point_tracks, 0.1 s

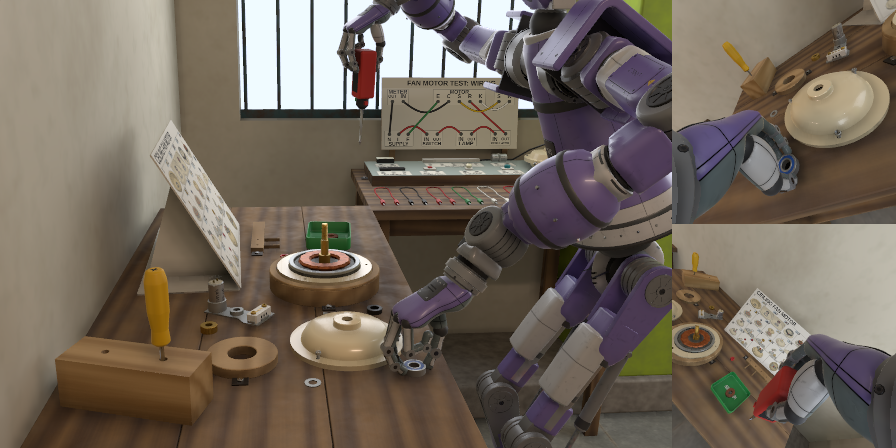R 58 -357 1579, -1 96 29, -95 8 -31, 36, tips 17 13 124, 24 63 126, 5 66 124, -10 43 55. L 115 204 1030, -5 96 28, 96 -3 27, 28, tips 15 -24 124, 24 -66 125, 6 -67 125, -10 -40 64. Base. Camera 509, 1 -96 -29
0: (362.2, 9.7, 1.544)
1: (372.3, 65.1, 1.588)
2: (349.1, 65.3, 1.570)
3: (0.017, 0.013, 0.124)
4: (0.024, 0.063, 0.126)
5: (0.005, 0.066, 0.124)
6: (-0.010, 0.043, 0.055)
10: (419.2, 285.3, 0.997)
11: (427.6, 359.8, 1.037)
12: (397.4, 362.6, 1.024)
13: (0.015, -0.024, 0.124)
14: (0.024, -0.066, 0.125)
15: (0.006, -0.067, 0.125)
16: (-0.010, -0.040, 0.064)
base: (0.000, 0.000, 0.000)

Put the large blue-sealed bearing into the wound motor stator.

0: (362.2, 9.2, 1.543)
1: (369.3, 64.6, 1.585)
2: (352.2, 64.8, 1.572)
3: (0.018, 0.057, 0.110)
4: (0.021, 0.044, 0.118)
5: (0.006, 0.047, 0.115)
10: (419.2, 285.7, 0.997)
11: (422.6, 360.6, 1.035)
12: (402.3, 362.5, 1.026)
13: (0.017, -0.045, 0.119)
14: (0.022, -0.057, 0.122)
15: (0.006, -0.058, 0.121)
16: (-0.010, -0.040, 0.061)
